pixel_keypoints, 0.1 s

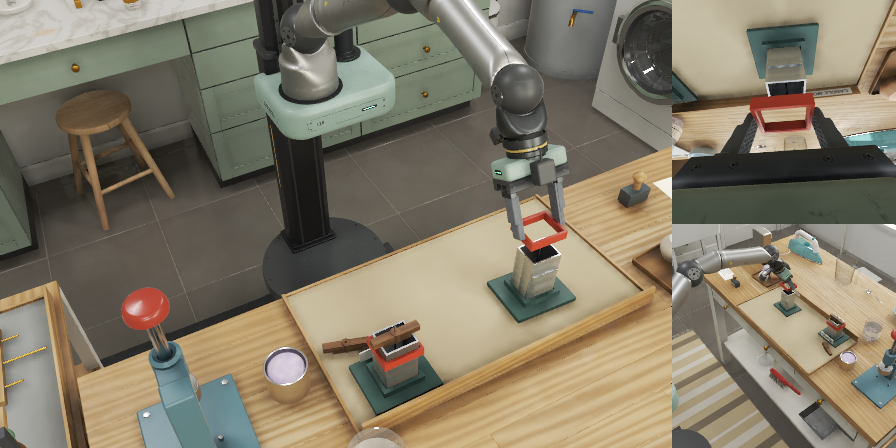R 331 1 1032, 24 93 28, 92 -31 25, 67. Base. Camera 898, -6 -73 -68

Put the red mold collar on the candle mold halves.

R692412513684525513722504510
